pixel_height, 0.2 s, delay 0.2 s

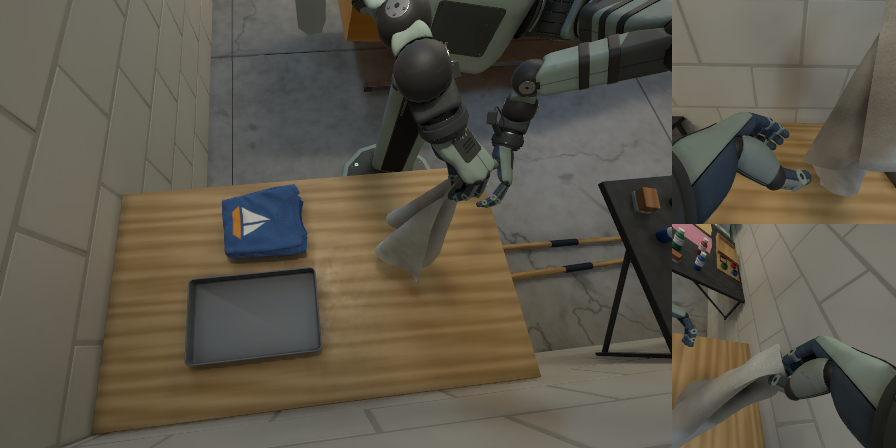R 213 465 244, 10 99 -9, 74 -13 -66, 0, tips 14 34 103, 18 47 105, 4 46 104, -10 41 103. L 340 672 336, -67 66 -35, -47 -1 88, 52, tips 12 -7 105, 18 -71 105, 3 -71 105, -11 -72 102. Base. Camera 982, 3 94 35, 100 -3 0

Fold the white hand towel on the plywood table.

R458184518t501512495i499490496m500498499r500500500 L461196308498511504490t500494500i500507500m500506500r500507500 B500500500
